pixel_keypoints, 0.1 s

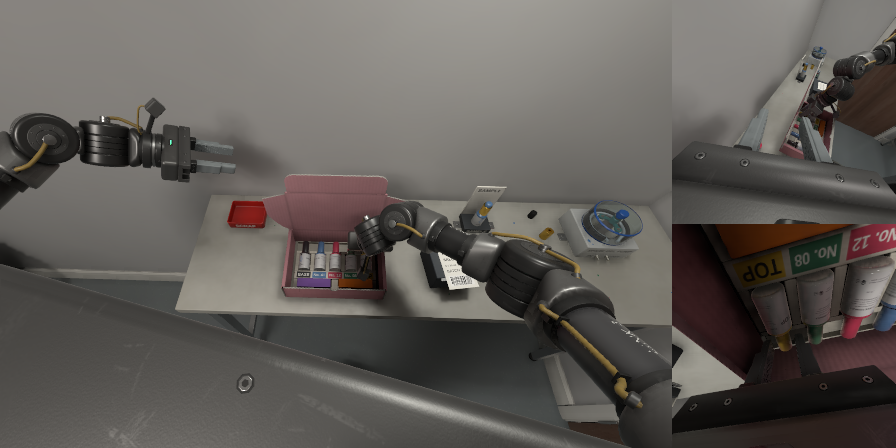R 87 63 858, 1 18 98, -100 -3 1, 30. L -228 -137 636, 87 2 48, 27 81 -52, 44. Base. Head 15 58. Camera 792, 0 -54 -84

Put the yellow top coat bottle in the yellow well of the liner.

R539519450541527459523526456 L327390499 B500500500 E500500
